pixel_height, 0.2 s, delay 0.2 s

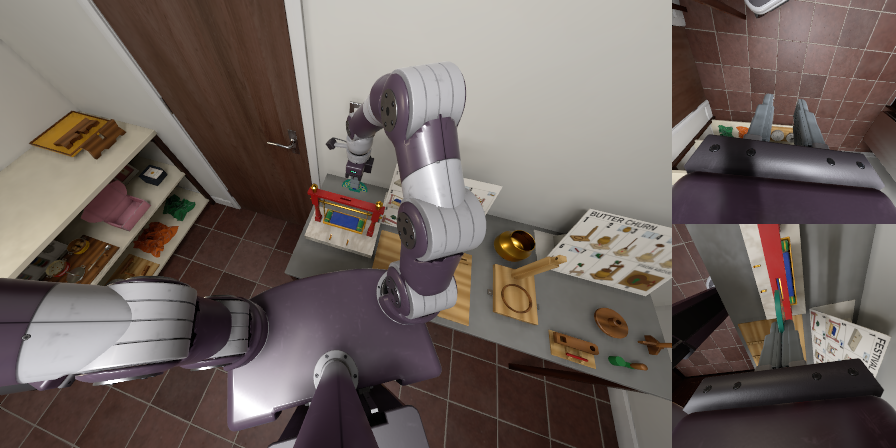R 66 605 467, 1 100 -2, 30 2 95, 5. L -484 569 -23, -1 100 0, -38 -1 -92, 30. Base. Camera 981, 0 89 46, 100 0 0

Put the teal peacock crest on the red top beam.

R346187332501500500495 L115350412500500500500 B500500500
